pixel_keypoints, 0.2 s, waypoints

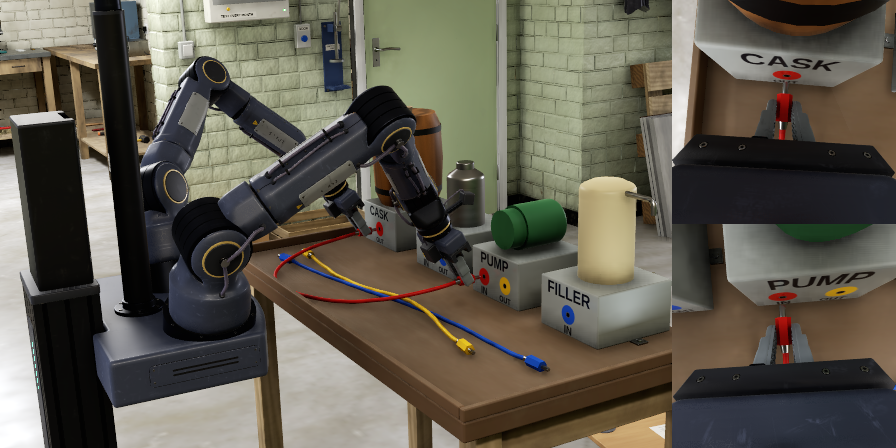R 259 108 1977, 47 77 43, 44 22 -87, 18. L 65 13 2369, 51 74 44, 44 22 -87, 18. Base. Camera 681, -5 -96 -26

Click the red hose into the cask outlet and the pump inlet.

R604511501626575497632579505 L505450502531507505528504498
